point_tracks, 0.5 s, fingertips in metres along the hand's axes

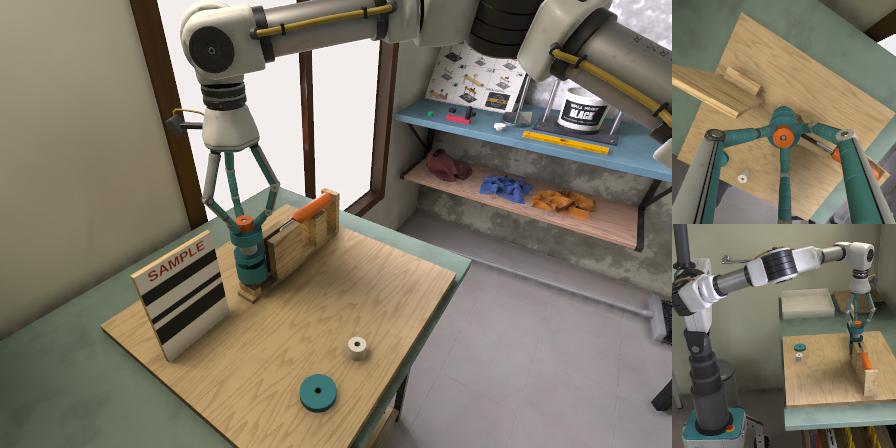R -158 -4 642, -1 82 57, 56 -47 68, 26, tips 0 -20 198, 18 7 199, -15 10 198. Base. Camera 554, 1 -82 -57
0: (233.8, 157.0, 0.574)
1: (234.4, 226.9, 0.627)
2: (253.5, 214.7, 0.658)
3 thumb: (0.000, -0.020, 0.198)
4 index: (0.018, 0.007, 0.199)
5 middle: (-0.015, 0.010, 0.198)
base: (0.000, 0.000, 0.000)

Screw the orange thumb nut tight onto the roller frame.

0: (234.1, 156.5, 0.574)
1: (236.3, 223.6, 0.634)
2: (252.1, 217.2, 0.650)
3 thumb: (0.000, -0.003, 0.193)
4 index: (-0.009, 0.001, 0.190)
5 middle: (0.000, -0.009, 0.191)
